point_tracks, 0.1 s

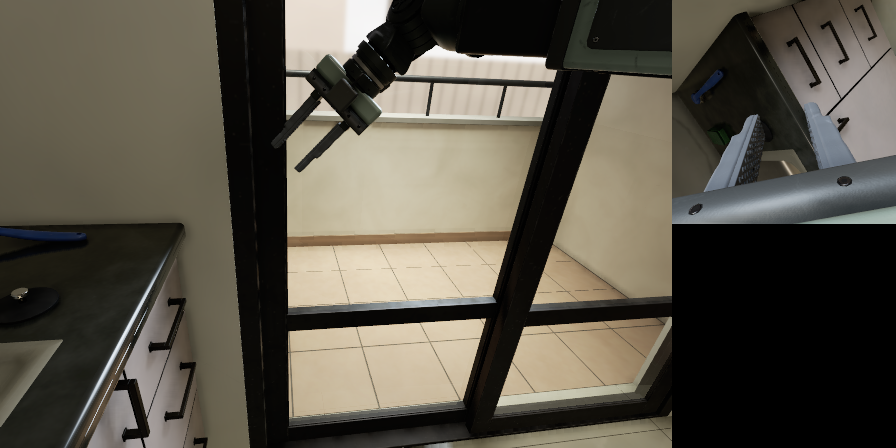R -70 -113 576, -70 64 32, 70 71 13, 40. Camera 1236, 5 -90 -43
0: (344.8, 94.5, 0.538)
1: (276.9, 137.5, 0.572)
2: (303.9, 165.2, 0.580)

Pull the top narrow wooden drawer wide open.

0: (327.0, 82.5, 0.538)
1: (252.8, 116.0, 0.560)
2: (277.6, 147.8, 0.575)
